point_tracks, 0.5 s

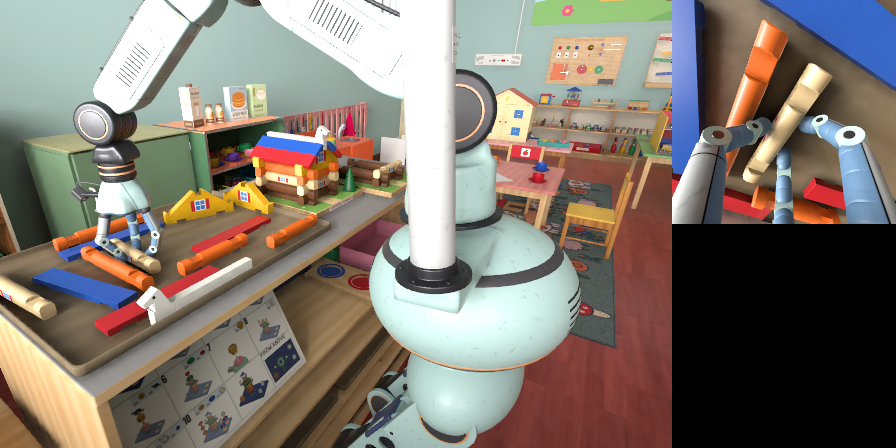R -400 53 756, -1 92 39, 59 -31 74, 37, tips 0 -25 147, 24 14 147, -23 14 147. Base. Camera 1197, 1 -92 -40
0: (121.9, 192.3, 0.709)
1: (120.1, 254.9, 0.734)
2: (148.4, 244.4, 0.777)
3: (0.000, -0.025, 0.147)
4: (0.024, 0.014, 0.147)
5: (-0.023, 0.014, 0.147)
base: (0.000, 0.000, 0.000)

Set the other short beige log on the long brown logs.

0: (121.8, 192.3, 0.709)
1: (125.5, 252.8, 0.742)
2: (143.3, 246.2, 0.769)
3: (0.000, 0.004, 0.140)
4: (0.014, 0.005, 0.144)
5: (-0.015, 0.005, 0.145)
